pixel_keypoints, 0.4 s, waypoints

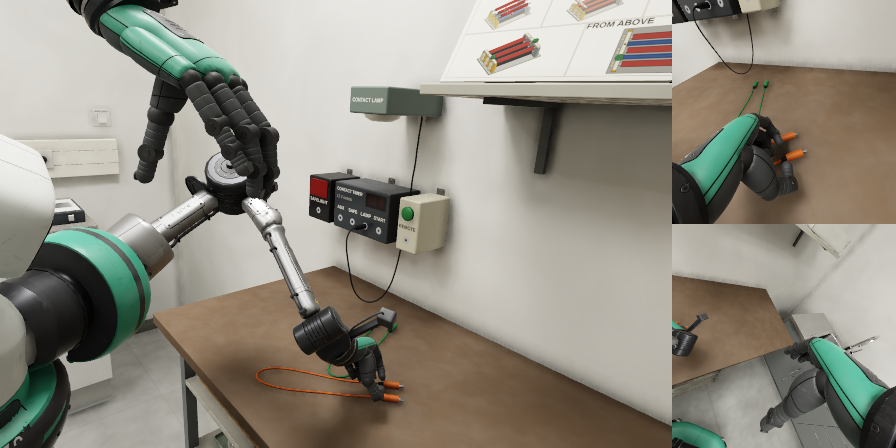R -117 -43 382, -5 96 27, 98 10 -19, 96, tips 15 -12 123, 21 106 124, 4 106 125, -13 107 122, -28 104 102. L 86 302 790, 42 89 18, -15 27 -95, 15, tips 17 -26 106, 17 -68 108, 6 -43 74, -10 -40 66, -22 -39 59. Base. Camera 531, 5 -96 -27

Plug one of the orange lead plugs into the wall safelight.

R363209500 L515666504541755505543740498t500498500i501505499m500500500r500500499l500500500 B500500500
